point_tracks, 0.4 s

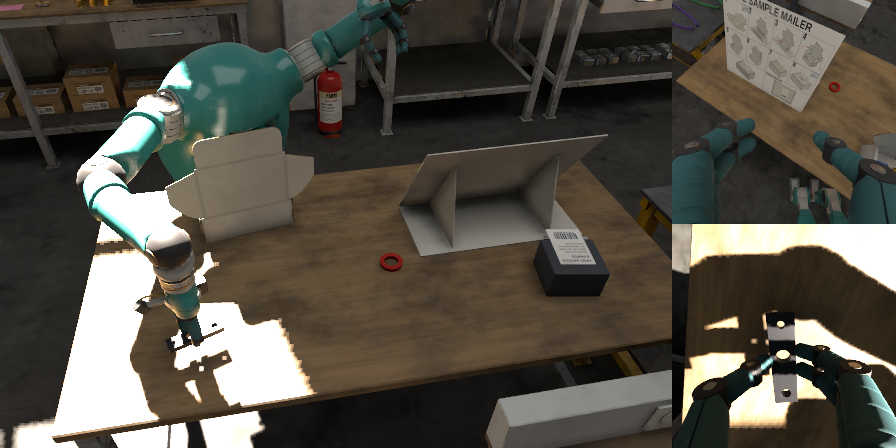R -280 211 1041, -2 74 68, -49 -60 64, 23, tips 0 -21 145, 12 19 146, -12 19 146. L 130 -421 1307, 37 90 21, -76 43 -48, 63, tips 0 41 145, 12 -39 147, -12 -39 146. Base. Camera 902, 0 -75 -66
0: (180.6, 291.4, 0.960)
1: (195.2, 339.3, 1.027)
2: (188.3, 323.4, 1.055)
3: (0.000, -0.021, 0.145)
4: (0.012, 0.019, 0.146)
5: (-0.012, 0.019, 0.146)
10: (370.6, 2.6, 1.282)
11: (376.0, 55.8, 1.287)
12: (400.1, 46.5, 1.327)
13: (0.000, 0.041, 0.145)
14: (0.012, -0.039, 0.147)
15: (-0.012, -0.039, 0.146)
base: (0.000, 0.000, 0.000)

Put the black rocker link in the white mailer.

0: (178.2, 281.5, 0.941)
1: (191.9, 328.1, 1.014)
2: (187.4, 317.7, 1.031)
3: (0.000, -0.006, 0.140)
4: (0.012, 0.007, 0.143)
5: (-0.012, 0.009, 0.143)
10: (370.6, 2.7, 1.282)
11: (375.9, 55.9, 1.287)
12: (400.2, 46.6, 1.327)
13: (0.000, 0.040, 0.145)
